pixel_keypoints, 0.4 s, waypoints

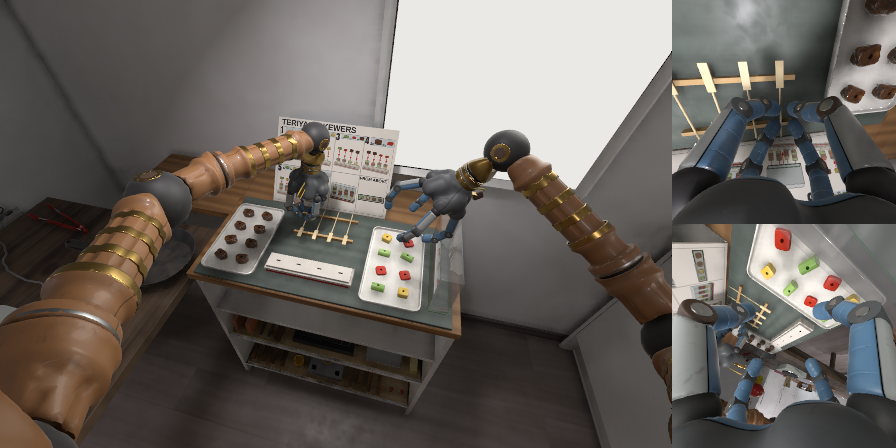R 192 -8 811, -52 49 70, -40 58 -71, 112, tips 0 -66 179, 66 0 179, 0 66 178, -66 0 178. L -103 -40 1022, -16 67 72, -85 28 -45, 21, tips 0 20 179, 20 0 178, 0 -20 178, -20 0 178. Base. Head 7 45. Camera 759, 0 -71 -71

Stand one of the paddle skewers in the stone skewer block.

R606457500577475496566516503t500500500i500500500m500500500r500500500 L473455530463497526476490529i500500500m500500500r500500500 B500500500
